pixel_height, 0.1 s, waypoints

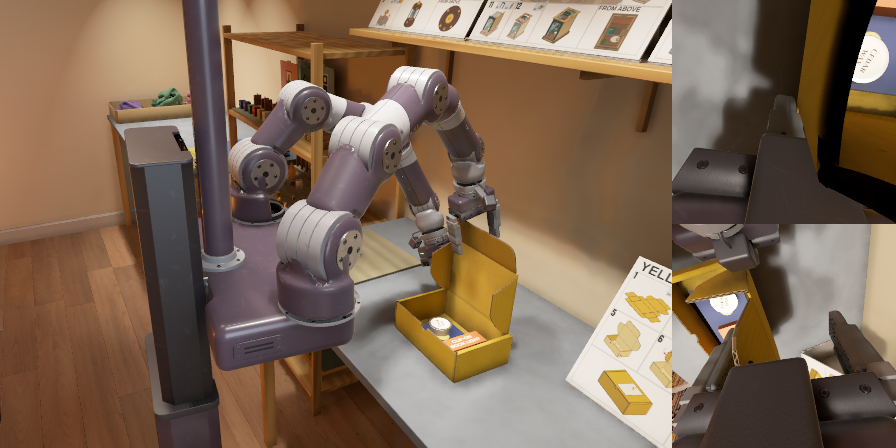R 332 525 1117, 23 97 5, 89 -23 40, 94. L 303 685 1169, 33 87 -37, -90 16 -41, 0. Base. Camera 756, 1 40 92, 100 -2 0

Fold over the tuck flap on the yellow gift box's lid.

R475239231500500500500 L451287071501499501501 B500500500
